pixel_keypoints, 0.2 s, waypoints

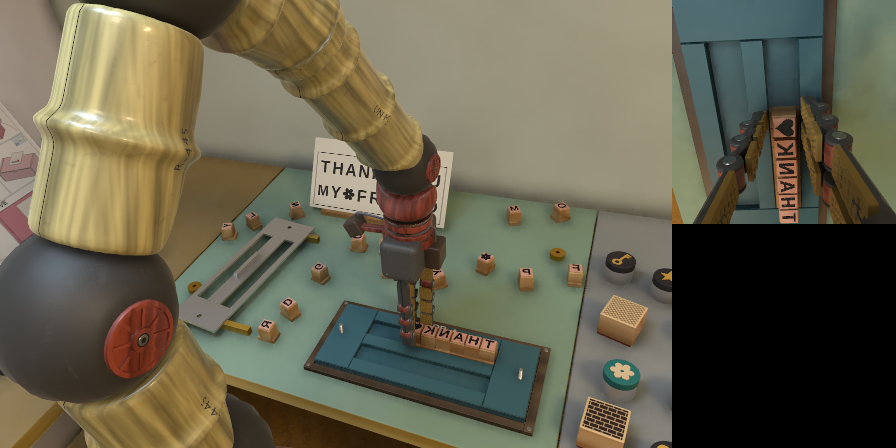R 116 150 865, 12 81 57, 42 -56 72, 33. Base. Camera 675, -11 -81 -57

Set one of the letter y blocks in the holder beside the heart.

R573538489571652489580615491 B500500500
